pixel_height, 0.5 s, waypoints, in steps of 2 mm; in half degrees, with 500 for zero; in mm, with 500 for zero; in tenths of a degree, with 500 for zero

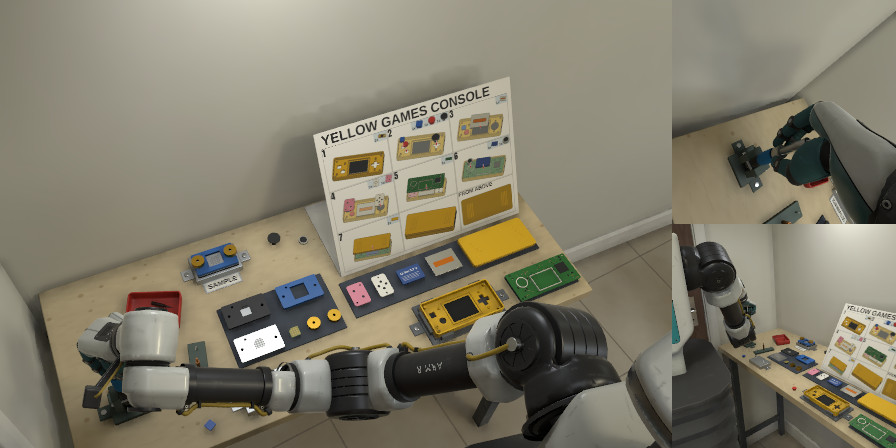R -317 1053 481, -1 100 -1, -86 0 51, 8, tips 15 34 124, 23 58 125, 6 57 125, -10 43 56, -22 42 51. Base. Camera 1993, 3 80 60, 100 -4 0

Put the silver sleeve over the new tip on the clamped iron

R112370468501564499492t501513496i498493497m501495498r500500500l500500500 B500500500
